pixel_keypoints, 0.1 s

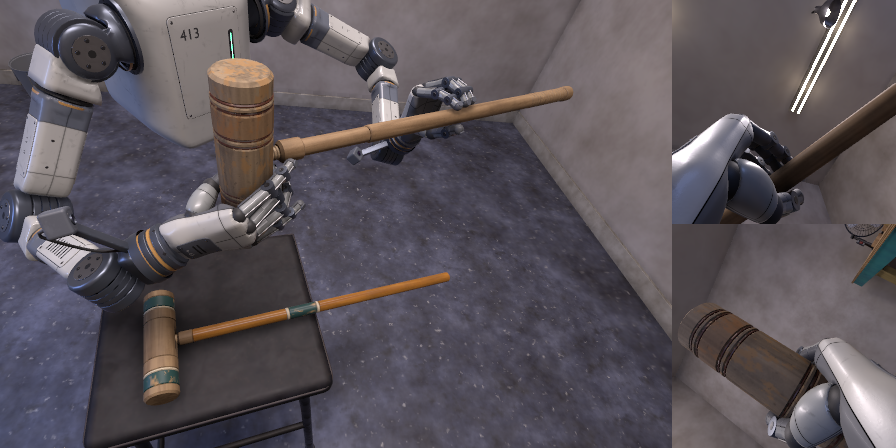R -98 -74 433, 42 -82 39, 88 26 -40, 35, tips 15 27 123, 20 95 127, 3 59 124, -12 74 122, -29 103 103. L 187 -171 544, 51 38 -77, 10 86 49, 22, tips 15 -24 125, 21 -61 126, 4 -62 125, -13 -62 121, -28 -59 109. Camera 1245, 12 -67 -73

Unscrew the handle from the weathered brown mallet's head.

R366531501408403492434412505t499517495i502493501m501489495r500500500l500500500 L568322500618360505619307494t500506500i500492499m500492500r500493500l500492500
